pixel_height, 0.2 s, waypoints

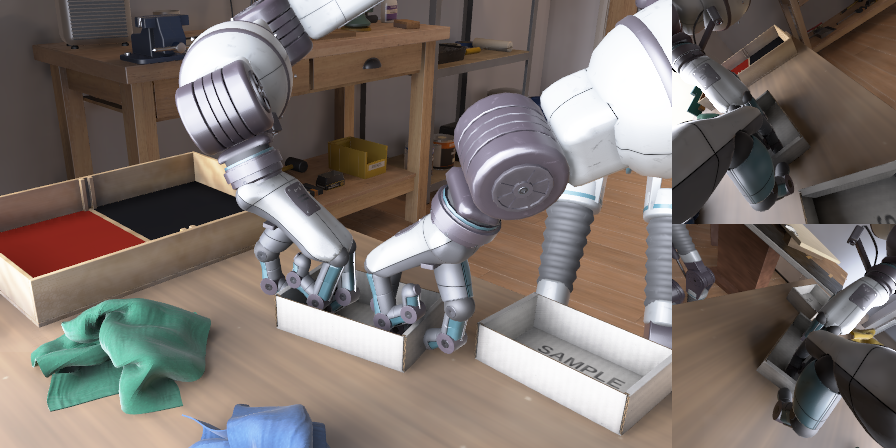R -39 396 700, -14 99 6, 88 15 -44, 3, tips 25 40 132, 28 70 133, 8 57 76. L 92 396 620, 9 99 -8, 77 -12 -62, 0, tips 25 -43 133, 28 -67 133, 9 -57 76. Camera 401, 0 38 93, 100 0 0

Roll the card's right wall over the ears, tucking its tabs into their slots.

R300305010499500498508t499495501i499508502m500498514 L419352000501500500500t500492497i501504498m500501502
